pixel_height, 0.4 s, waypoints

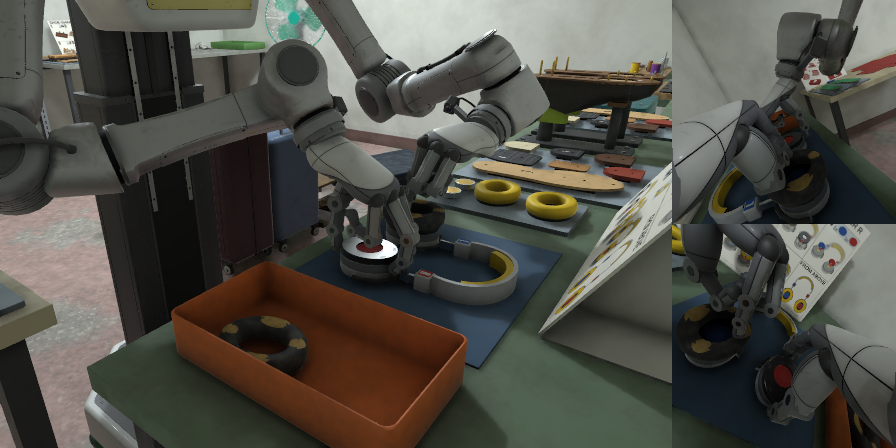R 40 280 567, 0 100 0, 79 0 -61, 75, tips 11 5 133, 25 97 135, 6 97 135, -11 44 72. L 99 245 638, -48 86 -18, 52 44 73, 0, tips 23 -48 87, 19 -51 134, 7 -47 81, -11 -44 71. Base. Camera 310, 0 39 92, 100 0 0

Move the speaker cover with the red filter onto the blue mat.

R368251028500500500482t501521499i499488500m500490499r500500497 L407211054501500499500t500500500i500504499m500501500r500500500 B500500500
